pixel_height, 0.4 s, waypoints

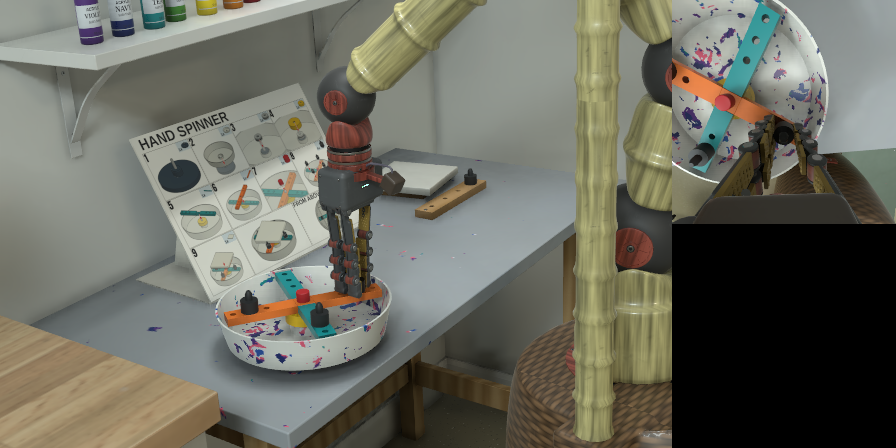R -17 613 1388, -2 100 0, 65 1 76, 23. Base. Camera 703, -3 35 93, 100 8 0

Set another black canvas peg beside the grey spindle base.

R355277089500500500512 B500500500
